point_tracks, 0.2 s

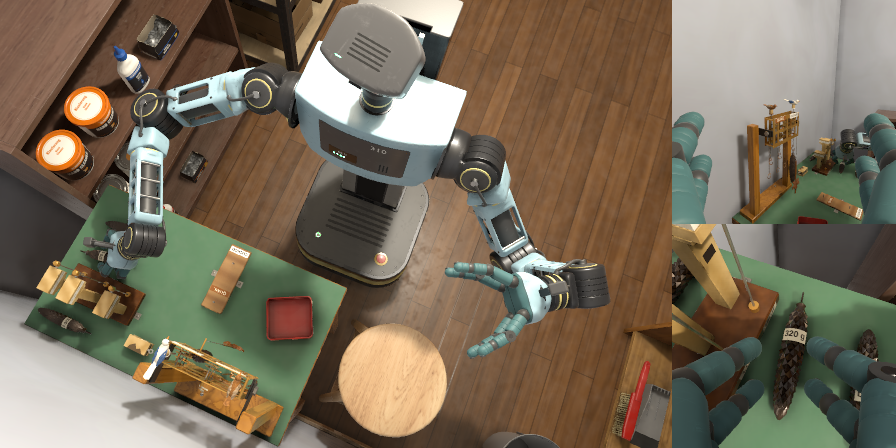R -536 78 1193, -64 20 74, 2 -96 28, 32, tips 18 -24 131, 19 24 131, -19 24 131, -19 -24 131. L 211 136 795, -96 14 -23, -21 -94 28, 112, tips 19 66 131, 19 -66 131, -19 -66 131, -19 66 131. Base. Camera 1237, 0 -28 -96
0: (127.4, 247.3, 1.105)
1: (108.8, 266.4, 1.186)
2: (112.1, 245.2, 1.201)
3: (0.018, -0.024, 0.131)
4: (0.019, 0.024, 0.131)
5: (-0.019, 0.024, 0.131)
6: (-0.019, -0.024, 0.131)
10: (533.3, 295.0, 0.822)
11: (456.3, 268.4, 0.813)
12: (479.4, 350.1, 0.777)
13: (0.019, 0.066, 0.131)
14: (0.019, -0.066, 0.131)
15: (-0.019, -0.066, 0.131)
16: (-0.019, 0.066, 0.131)
base: (0.000, 0.000, 0.000)

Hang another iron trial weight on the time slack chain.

0: (126.0, 247.0, 1.105)
1: (107.5, 266.1, 1.186)
2: (110.8, 244.9, 1.200)
3: (0.018, -0.023, 0.130)
5: (-0.019, 0.025, 0.131)
10: (533.2, 295.1, 0.822)
11: (456.2, 268.5, 0.813)
12: (479.3, 350.1, 0.777)
